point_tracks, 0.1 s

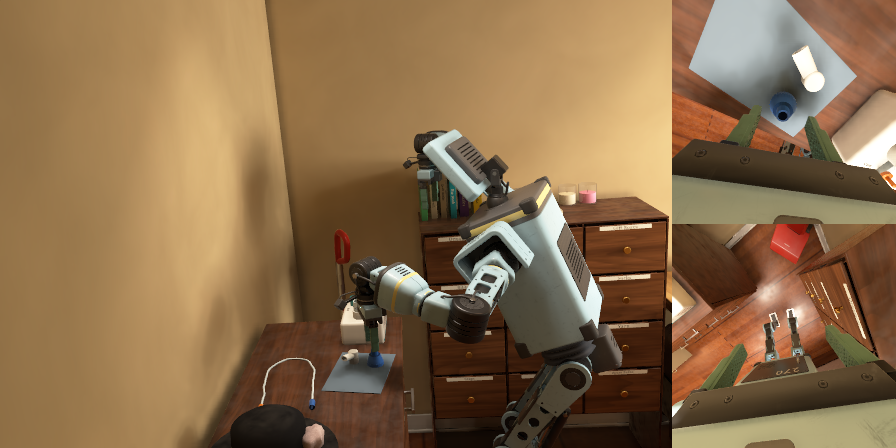R 334 -78 2226, 10 96 25, 42 -27 87, 110. L 101 328 1752, 10 96 25, -17 -23 96, 62. Base. Camera 837, -10 -96 -25
0: (427.2, 167.5, 2.196)
1: (423.7, 205.4, 2.169)
2: (434.5, 196.6, 2.282)
10: (367.5, 300.7, 1.722)
11: (367.8, 335.1, 1.791)
12: (374.6, 347.0, 1.712)
base: (0.000, 0.000, 0.000)

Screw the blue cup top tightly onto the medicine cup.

10: (369.4, 306.5, 1.727)
11: (369.2, 340.6, 1.795)
12: (376.7, 352.7, 1.717)
